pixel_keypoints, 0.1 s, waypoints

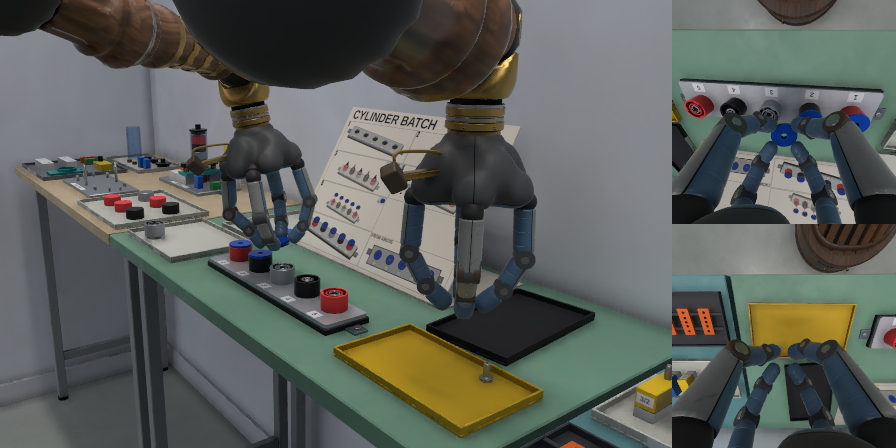R 141 79 704, -1 97 26, 16 -26 95, 23, tips 0 -21 179, 21 0 178, 0 21 178, -21 0 179. L -96 18 1038, 19 95 24, -97 15 17, 36, tips 0 28 179, 28 0 179, 0 -28 178, -28 0 179. Base. Camera 371, 1 -97 -26

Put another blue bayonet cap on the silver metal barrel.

R632446501626613503625595497i500500500m500499500r500500500 L425430477431543475457536477t500497499i497500499m500503499r503500499 B500500500
